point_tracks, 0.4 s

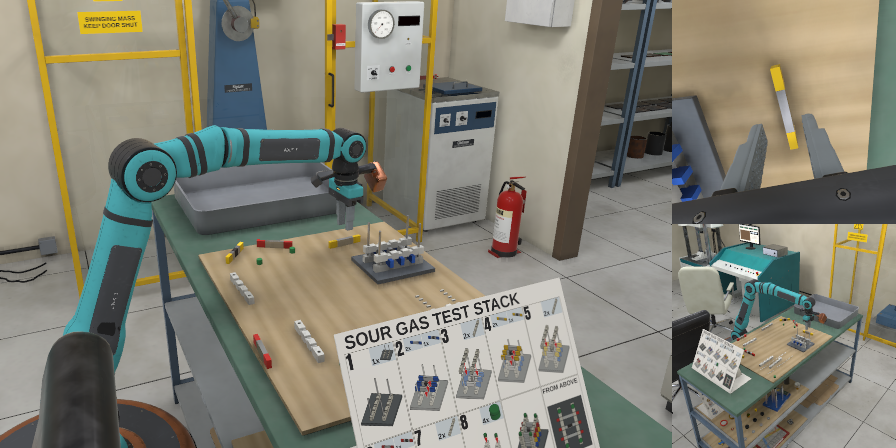R 26 -3 1740, -1 92 39, -50 -34 80, 34. Base. Camera 758, 1 -92 -39
0: (344.9, 181.4, 1.693)
1: (349.3, 225.4, 1.718)
2: (339.3, 218.8, 1.761)
base: (0.000, 0.000, 0.000)

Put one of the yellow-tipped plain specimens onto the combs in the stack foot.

0: (344.6, 195.1, 1.710)
1: (349.0, 238.4, 1.735)
2: (339.1, 231.5, 1.778)
